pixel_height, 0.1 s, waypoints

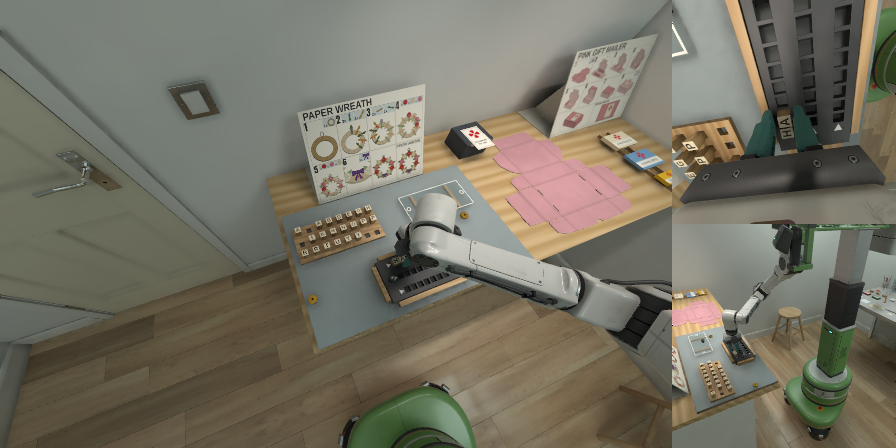R 195 604 228, 0 100 0, 34 0 -94, 28. Base. Head -20 61. Camera 670, 0 87 49, 100 0 0

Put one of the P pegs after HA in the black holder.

R401248089500500499500 B500500500 E501500
